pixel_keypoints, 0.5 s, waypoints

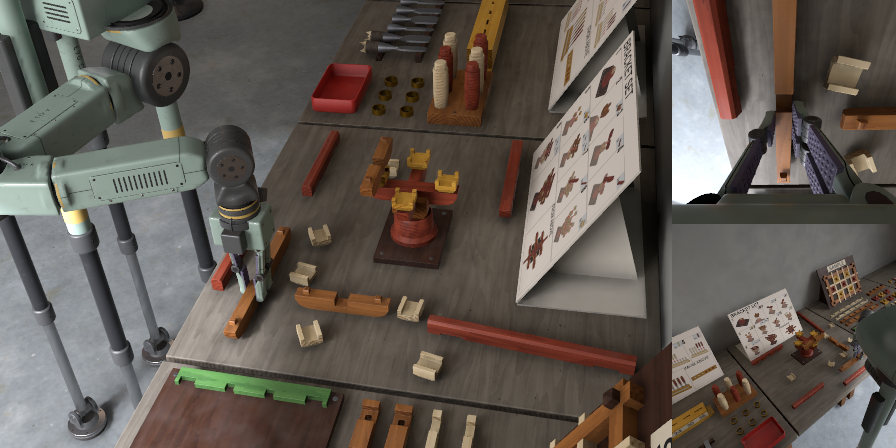R -132 95 1383, 8 79 61, 96 11 -27, 19. Base. Camera 939, -8 -79 -61

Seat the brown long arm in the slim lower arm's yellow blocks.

R471344453473443453486445457
